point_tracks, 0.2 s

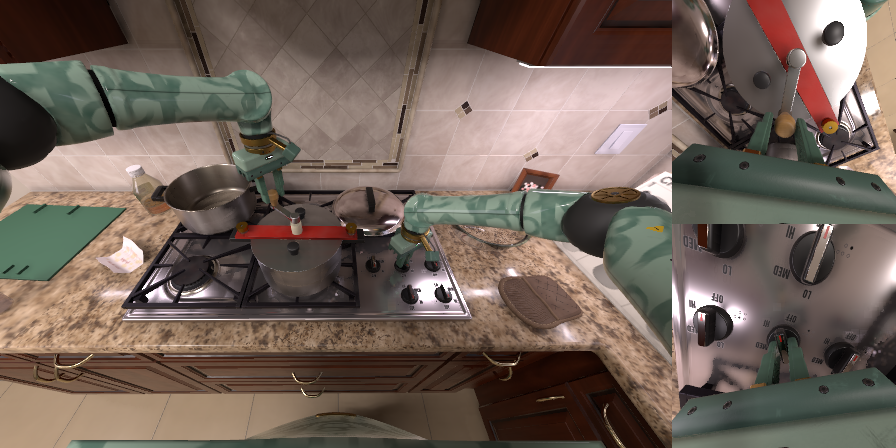R 203 113 682, 0 71 71, -86 36 -36, 13. L -154 -73 546, 0 71 71, -71 50 -50, 31. Base. Head 0 45. Camera 597, 0 -71 -71
0: (411.5, 233.8, 0.597)
1: (405.8, 258.0, 0.688)
2: (397.7, 262.5, 0.676)
10: (260.3, 146.3, 0.462)
11: (262.9, 197.7, 0.534)
12: (280.7, 188.6, 0.559)
base: (0.000, 0.000, 0.000)
head: (0.001, 0.785)

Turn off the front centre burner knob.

0: (412.1, 233.8, 0.597)
1: (405.2, 259.4, 0.685)
2: (399.4, 261.1, 0.680)
10: (269.4, 143.7, 0.471)
11: (269.6, 193.4, 0.546)
12: (289.1, 186.9, 0.565)
